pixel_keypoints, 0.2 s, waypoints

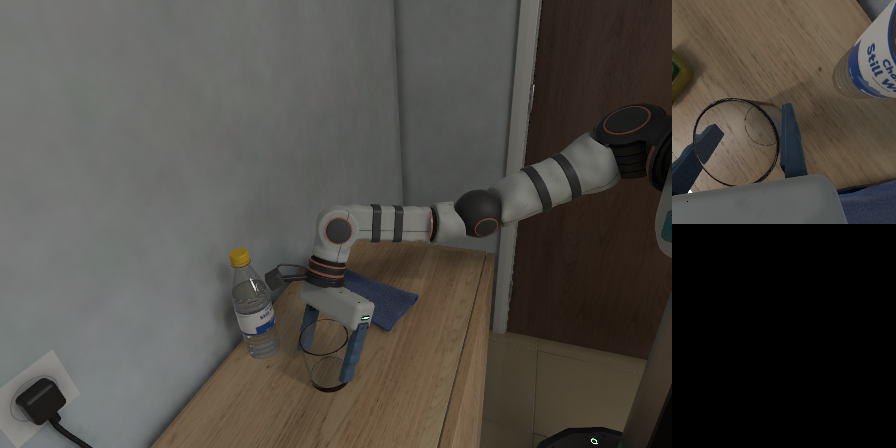R -50 206 691, -24 96 13, -69 -26 67, 91. Camera 556, -12 -87 -48

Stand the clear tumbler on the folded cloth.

R487579500
